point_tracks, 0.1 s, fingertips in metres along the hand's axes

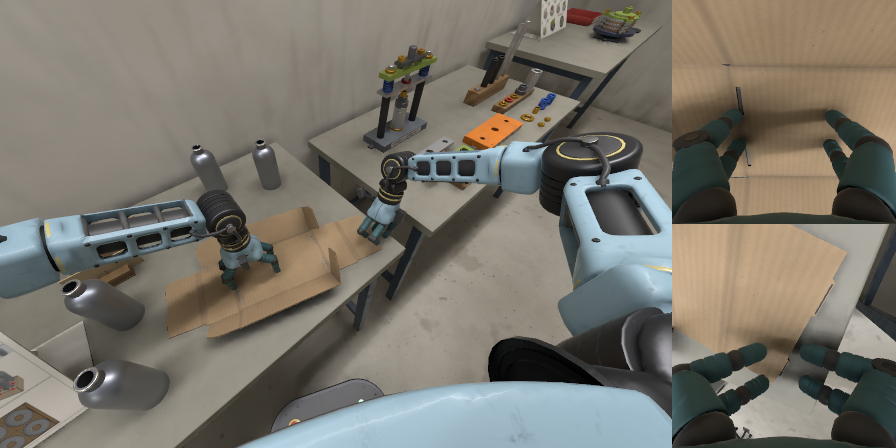R 106 44 696, -18 79 58, 63 -36 69, 27, tips 19 -22 109, 19 21 108, -19 22 109, -19 -23 109. L -205 117 617, 0 61 79, 91 -33 26, 86, tips 19 51 131, 19 -52 131, -19 -52 131, -19 54 131. Base. Camera 574, 0 -62 -79
0: (386.0, 202.9, 0.626)
1: (368.5, 242.3, 0.679)
2: (377.3, 235.5, 0.712)
3 thumb: (0.019, -0.022, 0.109)
4 index: (0.019, 0.021, 0.108)
5 middle: (-0.019, 0.022, 0.109)
6 ring: (-0.019, -0.023, 0.109)
10: (237.5, 243.8, 0.522)
11: (273.1, 262.1, 0.631)
12: (230.6, 278.5, 0.603)
13 thumb: (0.019, 0.051, 0.131)
14 index: (0.019, -0.052, 0.131)
15 middle: (-0.019, -0.052, 0.131)
16 ring: (-0.019, 0.054, 0.131)
base: (0.000, 0.000, 0.000)

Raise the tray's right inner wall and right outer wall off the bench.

0: (383.6, 203.2, 0.627)
1: (366.1, 242.8, 0.680)
2: (375.5, 235.8, 0.714)
3 thumb: (0.019, -0.021, 0.109)
4 index: (0.019, 0.024, 0.111)
6 ring: (-0.019, -0.022, 0.109)
10: (239.9, 247.4, 0.534)
11: (273.7, 265.9, 0.642)
12: (232.0, 281.4, 0.614)
13 thumb: (0.019, 0.053, 0.132)
14 index: (0.019, -0.050, 0.131)
15 middle: (-0.019, -0.049, 0.132)
16 ring: (-0.019, 0.048, 0.132)
